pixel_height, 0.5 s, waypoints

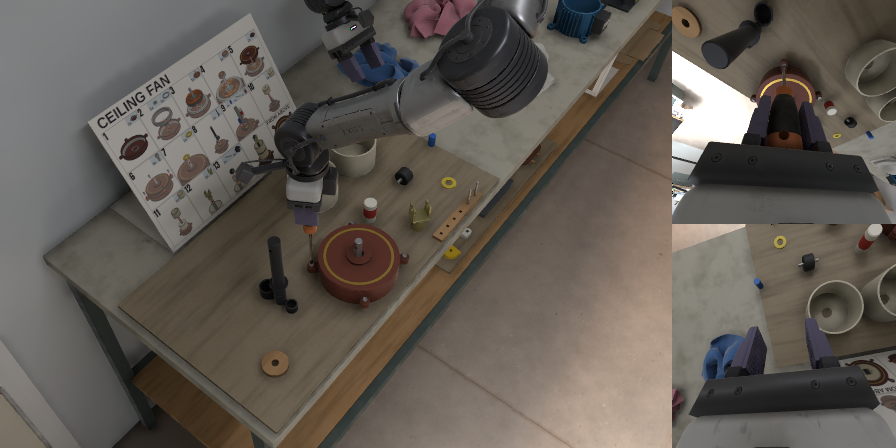R 61 926 1172, 48 75 -46, -68 0 -73, 50. L -48 901 765, 0 100 0, 13 0 99, 33. Base. Camera 1105, 0 78 63, 100 0 0

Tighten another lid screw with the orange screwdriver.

R365068179 L308208205500397500467
